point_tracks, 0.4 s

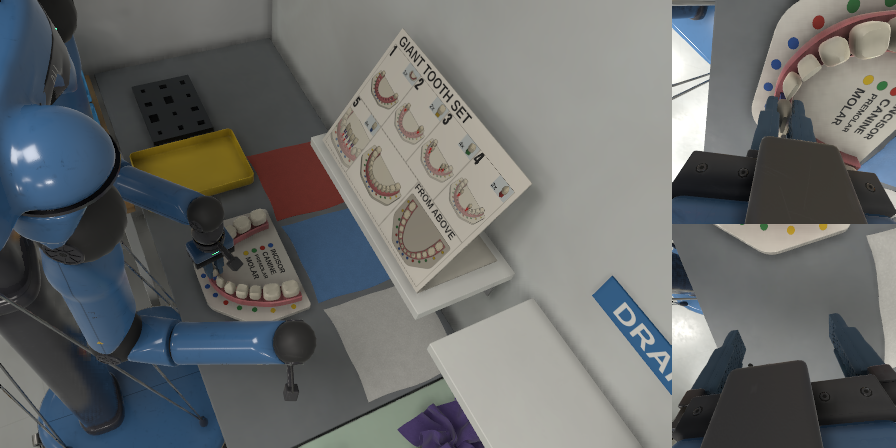R -119 260 1173, -22 25 94, 94 -21 27, 94. L -292 108 1335, -11 58 81, 81 -42 41, 15. Base. Camera 1252, 10 -57 -81
0: (285.8, 344.1, 1.060)
1: (251.6, 354.5, 1.158)
2: (304.1, 339.5, 1.189)
10: (208.7, 240.6, 1.238)
11: (219.1, 265.0, 1.342)
12: (205.9, 271.7, 1.328)
base: (0.000, 0.000, 0.000)

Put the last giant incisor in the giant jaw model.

0: (285.8, 344.0, 1.060)
1: (251.6, 354.4, 1.158)
2: (304.1, 339.4, 1.189)
10: (209.2, 241.9, 1.241)
11: (218.9, 266.4, 1.345)
12: (207.1, 272.4, 1.332)
